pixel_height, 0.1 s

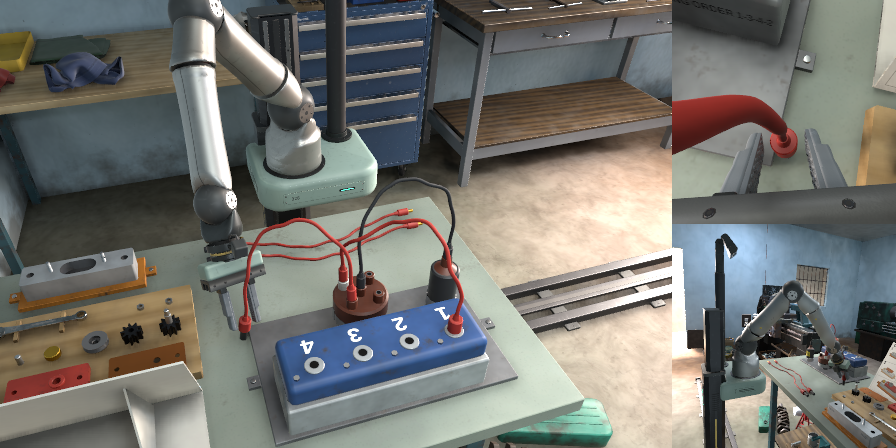R -176 769 699, 21 85 -49, -82 -12 -56, 36. Base. Camera 819, 0 61 79, 100 1 0

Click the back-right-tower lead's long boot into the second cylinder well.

R243319050500500500464 B500500500
